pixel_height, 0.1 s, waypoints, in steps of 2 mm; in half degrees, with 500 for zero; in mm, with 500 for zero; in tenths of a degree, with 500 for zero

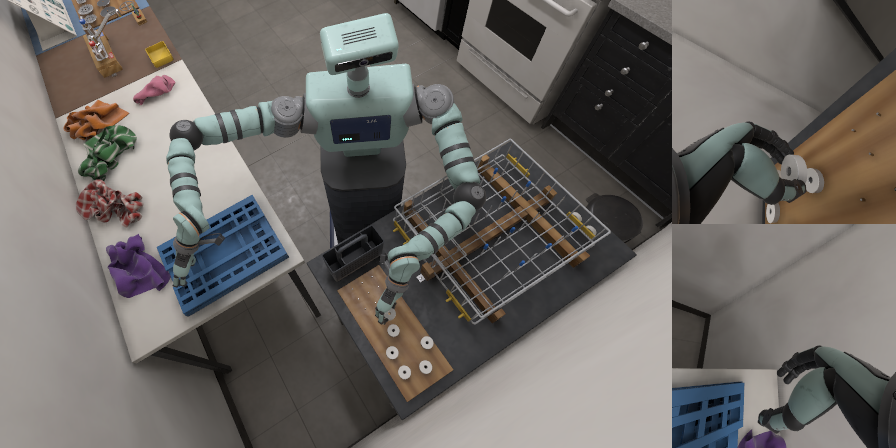R -533 1000 358, -32 94 11, -32 0 -95, 45, tips 13 10 105, 20 68 105, 6 68 105. L 50 1138 261, 16 97 -18, 62 5 78, 30, tips 13 -17 104, 21 -59 105, 5 -60 105. Base. Camera 2101, -9 89 44, 100 10 0

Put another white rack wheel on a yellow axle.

R186272550500501500500t501500500i500500500 L421306505508484518486t502479495i499510498m499510497 B500500500
